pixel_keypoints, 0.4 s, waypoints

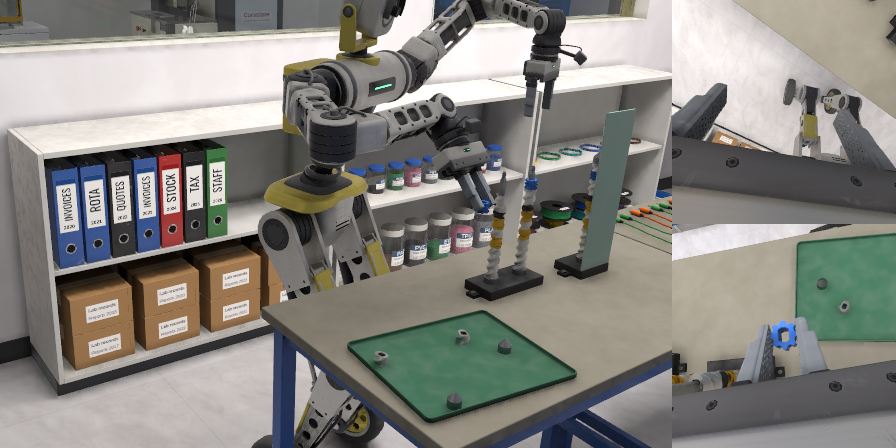R 292 -42 1554, 41 89 -21, -76 20 -62, 24. L 504 -290 1955, -4 93 36, -56 28 -78, 110. Base. Camera 741, 4 -93 -36

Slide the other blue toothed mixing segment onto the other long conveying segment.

R620325534649399530643401540 L706254500 B500500500
